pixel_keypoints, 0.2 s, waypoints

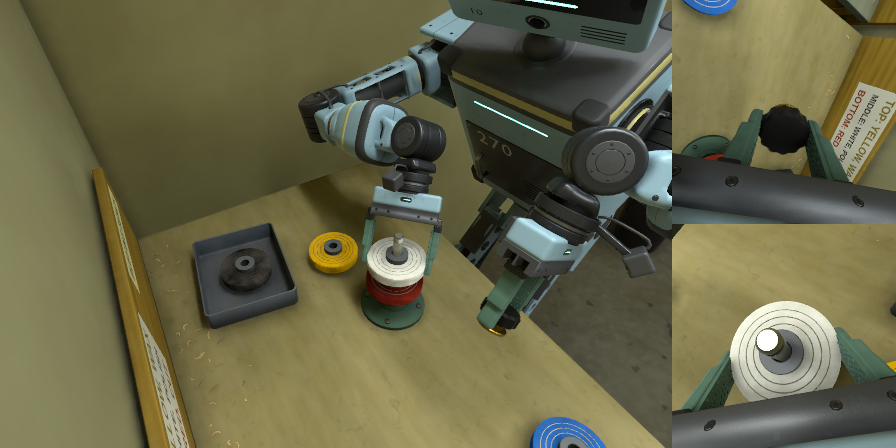R 104 64 744, -16 98 9, -95 -18 25, 97. L 200 110 529, -39 86 34, -71 -5 -70, 44. Camera 675, -3 -73 -68

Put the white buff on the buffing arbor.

R570456508588567510529549506 L716508500651635507670630493
